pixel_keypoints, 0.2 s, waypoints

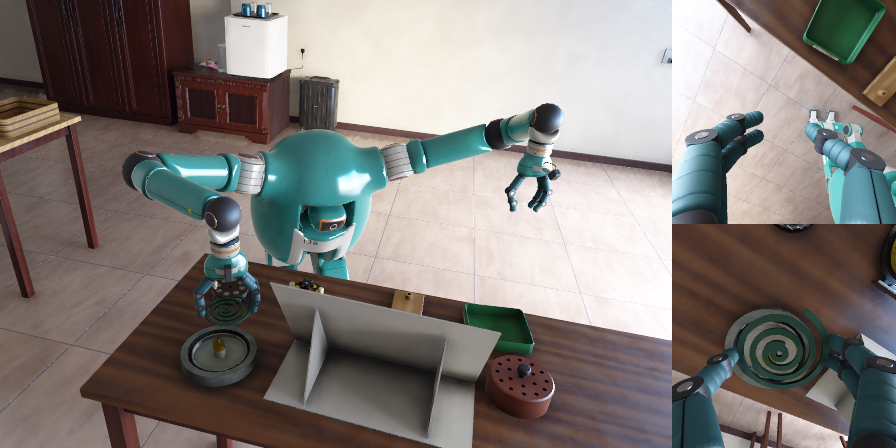R -239 185 1108, -6 87 48, 95 -10 29, 95, tips 0 -59 146, 12 54 147, -12 53 146. L 496 -49 1316, -6 88 47, -96 9 -28, 45, tips 0 32 145, 12 -30 147, -12 -30 147. Base. Camera 1633, 6 -88 -47

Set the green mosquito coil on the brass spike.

R381575475360649477407639474t500506501i500496500m500495500 L697407500674472499697469501t500500500i500500500m500500500
